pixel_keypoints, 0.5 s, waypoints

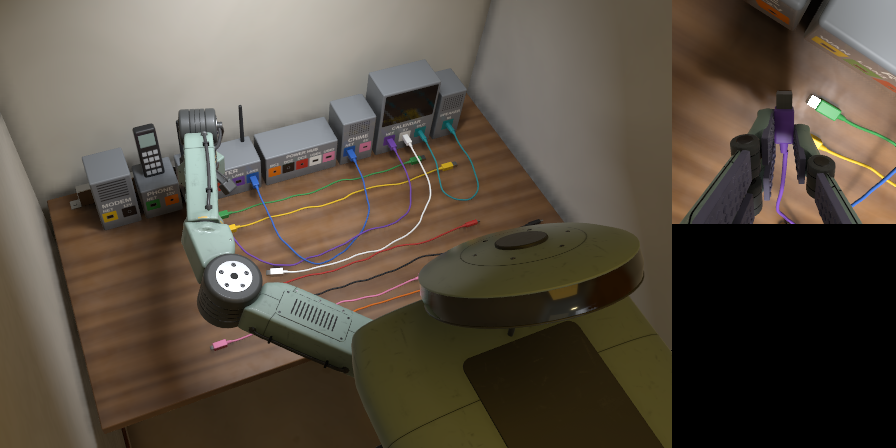R -282 -37 1569, -9 59 80, 60 -60 52, 14. Base. Camera 2123, 6 -61 -79

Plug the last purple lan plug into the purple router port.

R402404528399459530407455523
